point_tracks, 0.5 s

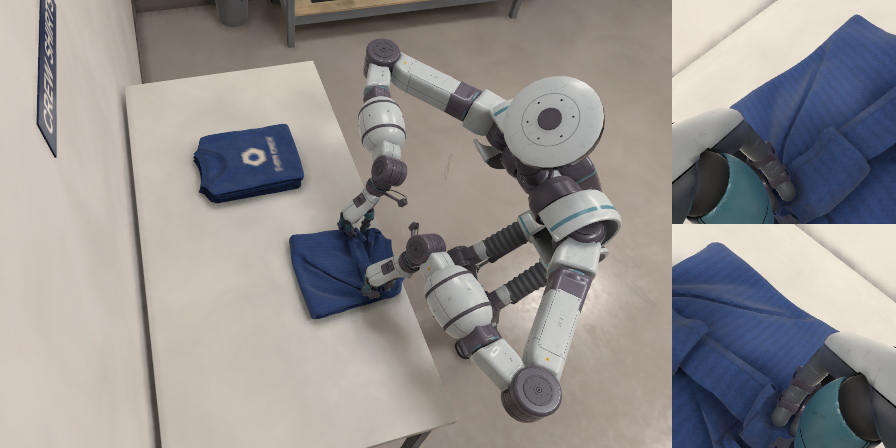R 73 18 1778, 6 54 84, -92 35 -16, 14, tips 21 41 153, 30 76 155, 6 75 154. L 138 194 1660, 5 54 84, 97 -22 8, 16, tips 21 -40 153, 30 -77 155, 6 -76 154. Base. Camera 1509, 6 -57 -82
0: (356.3, 207.8, 1.678)
1: (361.9, 226.6, 1.781)
2: (352.4, 230.2, 1.776)
3: (0.021, 0.041, 0.153)
4: (0.030, 0.076, 0.155)
5: (0.006, 0.075, 0.154)
10: (380.9, 268.0, 1.560)
11: (385.9, 285.2, 1.662)
12: (374.4, 287.9, 1.659)
13: (0.021, -0.040, 0.153)
14: (0.030, -0.077, 0.155)
15: (0.006, -0.076, 0.154)
base: (0.000, 0.000, 0.000)

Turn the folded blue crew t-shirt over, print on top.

0: (357.2, 206.5, 1.676)
1: (364.9, 224.5, 1.780)
2: (352.7, 229.3, 1.774)
3: (0.021, 0.036, 0.153)
4: (0.030, 0.083, 0.155)
5: (0.006, 0.079, 0.154)
10: (382.5, 267.0, 1.558)
11: (390.0, 283.8, 1.660)
12: (375.2, 287.4, 1.657)
13: (0.021, -0.036, 0.153)
14: (0.030, -0.085, 0.155)
15: (0.006, -0.081, 0.154)
